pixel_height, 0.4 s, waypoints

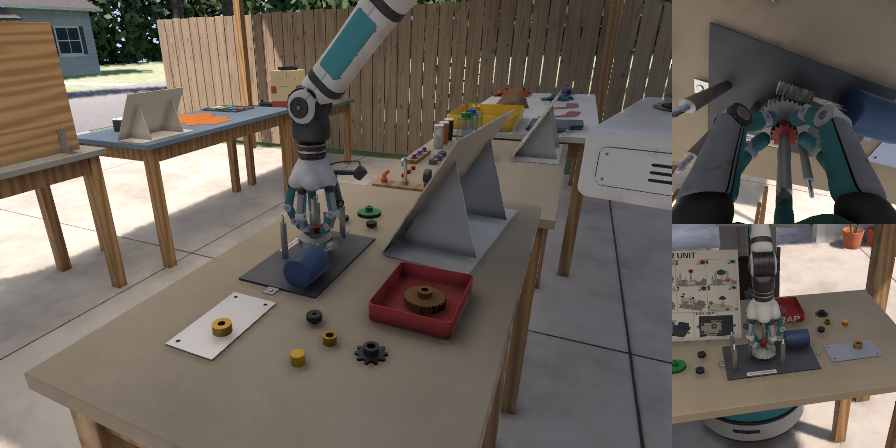R -54 367 912, 0 100 0, -89 0 -45, 36, tips 0 -25 146, 24 -8 146, 16 21 146, -16 22 146, -25 -8 146. Camera 438, -1 37 93, 100 3 0

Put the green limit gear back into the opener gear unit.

R314202121500500500496t500502501i498501501m498498501r501498501l502500501
